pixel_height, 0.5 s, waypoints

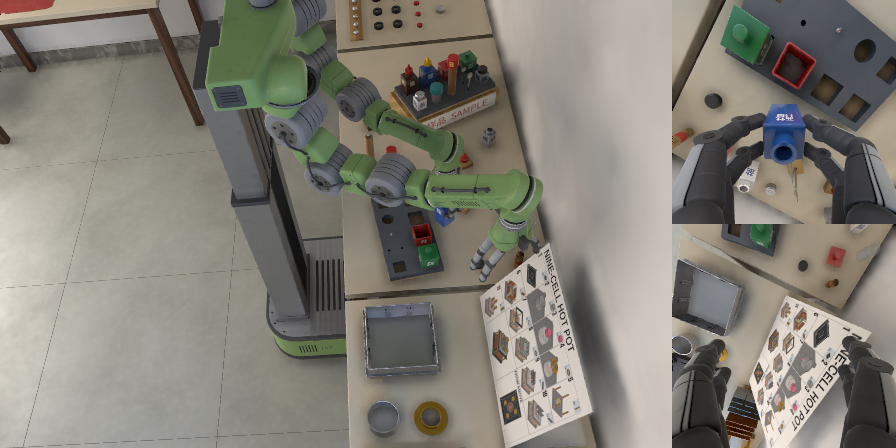R 253 1279 766, 0 100 0, 89 0 46, 126, tips 18 -74 147, 18 74 147, -18 74 147, -18 -74 147. L 148 1480 1072, 1 100 -1, -62 1 79, 38, tips 18 27 146, 18 -27 146, -18 -27 146, -18 27 146. Base. Camera 1612, -9 82 57, 99 11 0

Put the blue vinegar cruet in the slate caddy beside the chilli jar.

R505257332500500500500 L419197131501551501485t500481494i500527490m500527490r500474490 B500500500
